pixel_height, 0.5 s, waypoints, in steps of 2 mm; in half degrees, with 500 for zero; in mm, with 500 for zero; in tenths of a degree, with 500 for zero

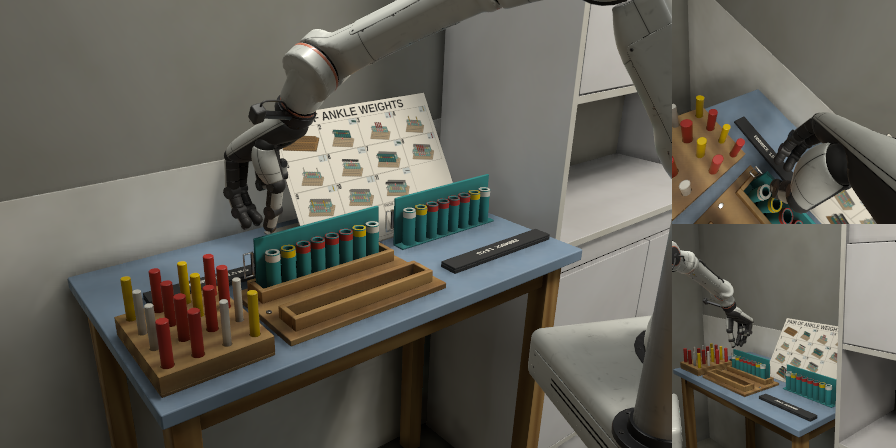R -136 407 1023, 3 100 -5, -75 6 65, 23, tips 21 44 176, 34 89 178, 9 88 177, -14 57 88, -31 56 82. Base. Camera 1357, -1 38 93, 100 1 0

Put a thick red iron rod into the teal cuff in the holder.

R208244463506480504501t500500500i500500500m500500500r500500505l501499503 B500500500
